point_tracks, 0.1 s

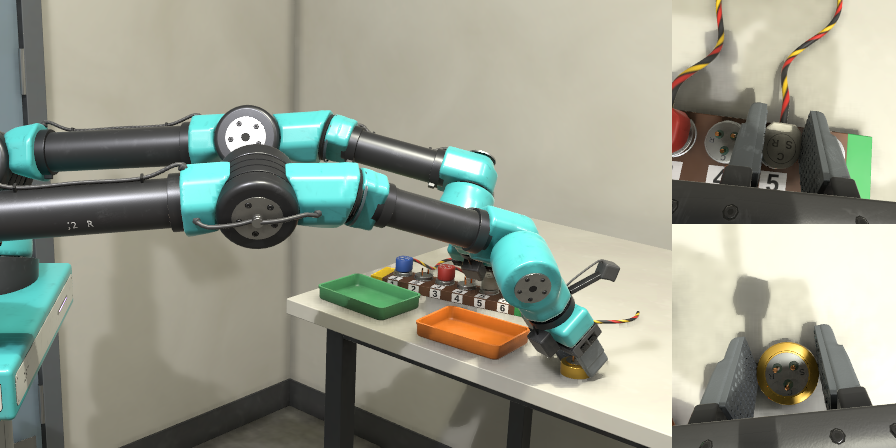R 358 192 1498, 53 68 52, 50 24 -83, 45. L 270 81 1777, 36 50 79, 86 16 -49, 27. Camera 609, 2 -96 -27
0: (545.8, 302.1, 1.436)
1: (565.1, 346.9, 1.525)
2: (596.2, 362.5, 1.471)
10: (473.1, 236.0, 1.683)
11: (503.6, 272.2, 1.766)
12: (478.2, 267.3, 1.789)

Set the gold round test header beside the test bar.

0: (545.9, 302.2, 1.436)
1: (567.5, 348.2, 1.520)
2: (593.5, 361.2, 1.475)
10: (473.0, 236.5, 1.683)
11: (496.2, 271.3, 1.773)
12: (485.5, 269.2, 1.783)
